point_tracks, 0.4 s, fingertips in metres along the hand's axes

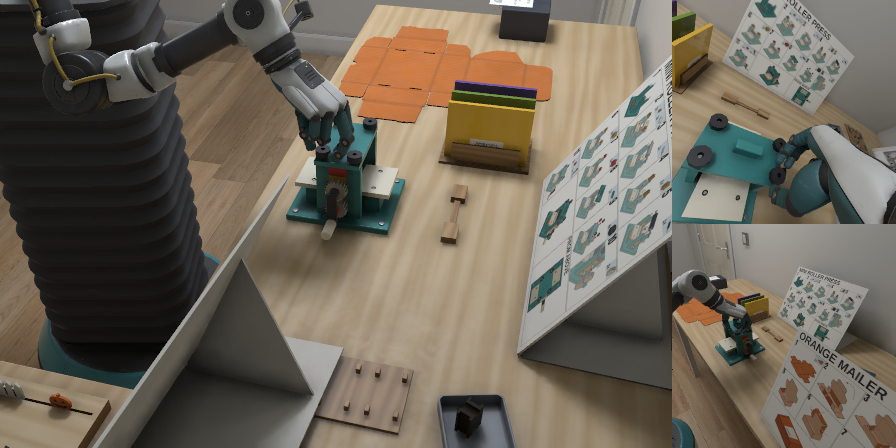R -19 -118 1107, 0 80 61, 85 32 -42, 28, tips 15 25 124, 23 68 125, 7 69 125, -10 40 61, -21 39 55. Base. Camera 720, -1 -79 -61
0: (321.0, 73.1, 1.034)
1: (309.0, 141.3, 1.117)
2: (335.7, 149.9, 1.097)
3 thumb: (0.015, 0.025, 0.124)
4 index: (0.023, 0.068, 0.125)
5 middle: (0.007, 0.069, 0.125)
6 ring: (-0.010, 0.040, 0.061)
7 little: (-0.021, 0.039, 0.055)
base: (0.000, 0.000, 0.000)

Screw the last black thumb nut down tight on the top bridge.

0: (319.6, 72.8, 1.034)
1: (305.9, 147.5, 1.102)
2: (337.3, 142.4, 1.113)
3 thumb: (0.015, 0.024, 0.125)
5 middle: (0.006, 0.069, 0.126)
6 ring: (-0.010, 0.040, 0.066)
7 little: (-0.021, 0.039, 0.060)
